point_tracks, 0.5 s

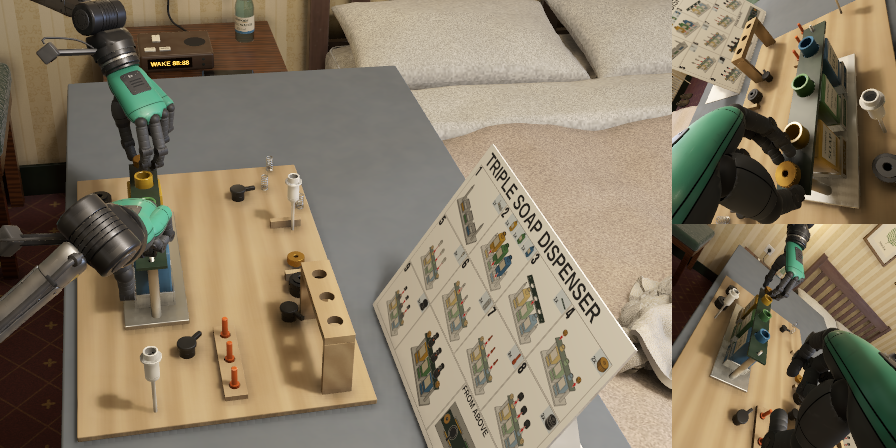R -240 53 1142, 3 63 78, -3 -77 63, 21, tips 16 21 106, 17 72 107, 6 43 75, -10 40 66, -22 39 59. L -303 -101 1488, -3 84 54, -69 -41 60, 28, tips 15 -24 125, 24 -68 125, 6 -68 125, -10 -41 63, -22 -40 56. Base. Camera 902, 4 -82 -56
0: (111.6, 202.4, 1.049)
1: (131.0, 282.1, 1.129)
2: (134.6, 254.0, 1.155)
3: (0.016, 0.021, 0.106)
4: (0.017, 0.072, 0.107)
5: (0.006, 0.043, 0.075)
6: (-0.010, 0.040, 0.066)
7: (-0.022, 0.039, 0.059)
10: (132.6, 86.3, 1.423)
11: (130.2, 151.8, 1.502)
12: (147.9, 163.4, 1.473)
13: (0.015, -0.024, 0.125)
14: (0.024, -0.068, 0.125)
15: (0.006, -0.068, 0.125)
16: (-0.010, -0.041, 0.063)
17: (-0.022, -0.040, 0.056)
base: (0.000, 0.000, 0.000)

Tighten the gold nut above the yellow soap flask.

0: (111.7, 202.4, 1.049)
1: (131.1, 282.2, 1.129)
2: (134.7, 254.0, 1.155)
10: (133.2, 82.5, 1.420)
11: (124.8, 151.8, 1.489)
12: (154.7, 155.5, 1.483)
13: (0.015, -0.025, 0.125)
14: (0.024, -0.067, 0.125)
15: (0.006, -0.067, 0.125)
16: (-0.010, -0.041, 0.067)
17: (-0.022, -0.040, 0.058)
